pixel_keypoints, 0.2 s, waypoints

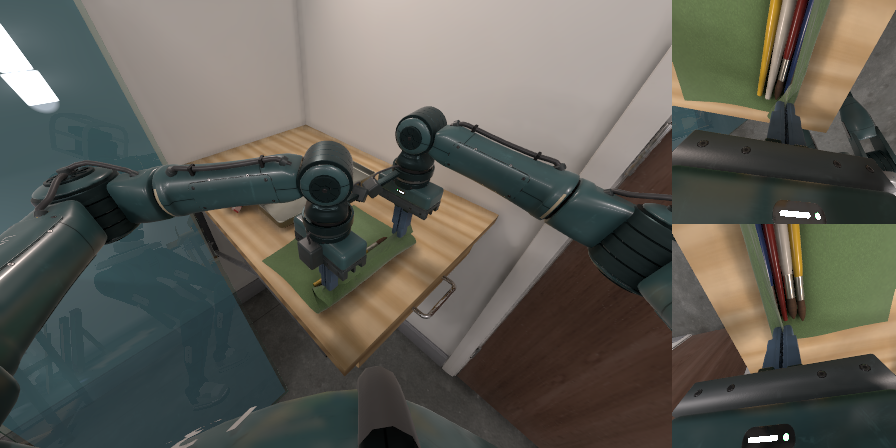R 132 11 545, 0 74 67, -67 -49 55, 2. L -10 97 449, 0 75 66, 67 49 -56, 2. Base. Head 8 42. Camera 1250, 0 -74 -67

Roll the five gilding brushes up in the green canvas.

R569432517564510510558505504 L488504519495587511489578506
